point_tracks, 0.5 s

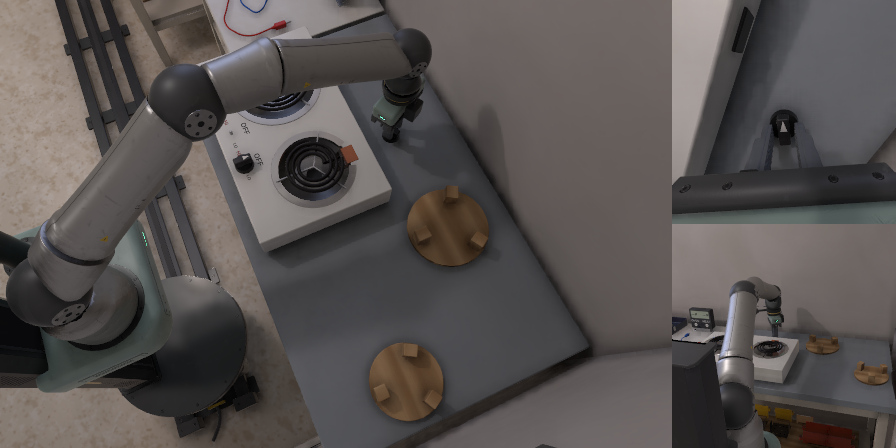R 118 -202 960, 1 34 94, 59 -76 27, 24. Base. Camera 868, -1 -34 -94
0: (398.9, 91.3, 0.847)
1: (385.8, 133.8, 0.954)
2: (397.5, 119.1, 0.966)
base: (0.000, 0.000, 0.000)

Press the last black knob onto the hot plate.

0: (398.2, 94.0, 0.855)
1: (388.5, 131.8, 0.965)
2: (393.8, 125.1, 0.971)
